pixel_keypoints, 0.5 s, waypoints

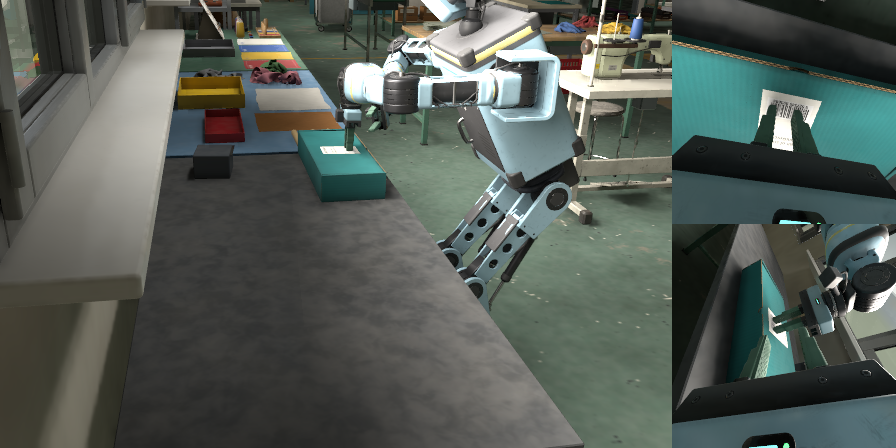R 114 -332 2238, -33 46 -83, -17 -89 -42, 40. L 39 -244 2137, -5 92 39, 17 39 -90, 22. Base. Camera 710, 2 -92 -40

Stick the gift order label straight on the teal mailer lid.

R544329500 L515330494514390494511384494 B500500500
